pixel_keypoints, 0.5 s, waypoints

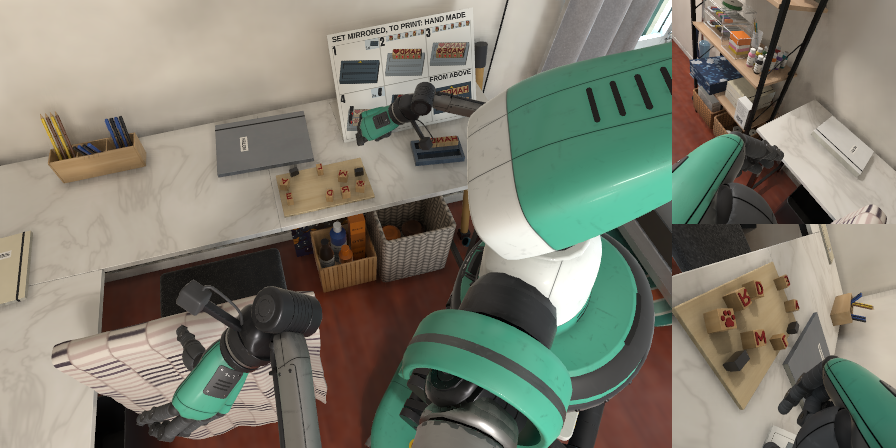R 93 -230 1262, -10 11 99, -95 29 -12, 17, tips 15 25 124, 15 69 126, 7 44 75, -10 40 66, -21 39 60. L -226 202 611, -69 8 72, 27 -90 35, 96, tips 15 12 123, 21 -106 124, 4 -106 125, -13 -107 122, -28 -104 102. Base. Camera 981, -5 -58 -81

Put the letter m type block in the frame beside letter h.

R535356503519380498513390491t500500500i500500500m500500500r500500500l500500500 L374749500 B500500500
